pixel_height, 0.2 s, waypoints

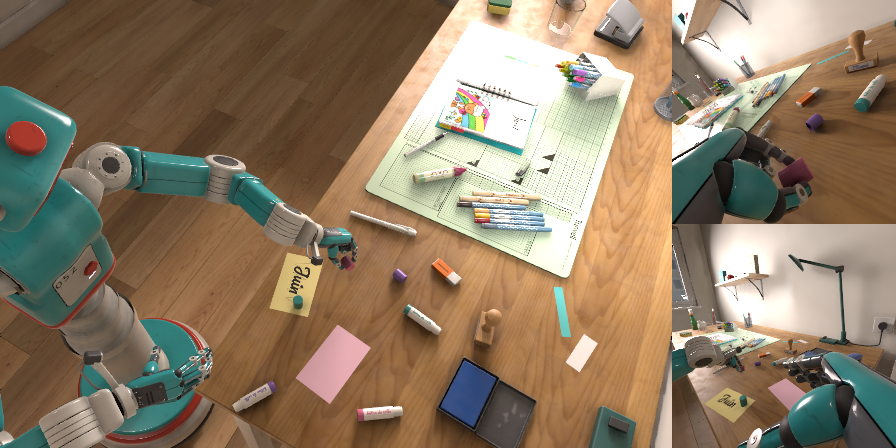R -196 744 268, 19 49 85, 98 -16 -12, 63, tips 10 -8 81, 14 69 82, 3 70 83, -8 70 80, -19 69 68. L 53 895 506, 32 90 -30, -84 12 -54, 9, tips 10 -17 82, 11 -42 83, 4 -29 46, -6 -27 41, -14 -26 37. Camera 948, 3 83 55, 100 -3 0

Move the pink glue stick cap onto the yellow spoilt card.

R180351204500500500500 L340258031500515500491t500494499i501506498m500500501r500500500l500500500
